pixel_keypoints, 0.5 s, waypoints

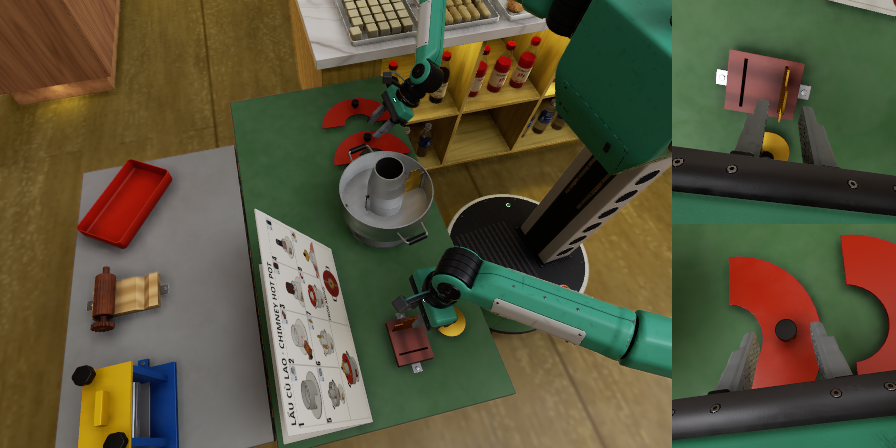R 117 -292 1203, -63 52 58, -26 -84 48, 50. L 171 195 857, -18 53 83, -24 -84 48, 30. Base. Camera 970, -2 -49 -87

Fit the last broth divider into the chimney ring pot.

R566313500 L592612542569625537575657538 B500500500
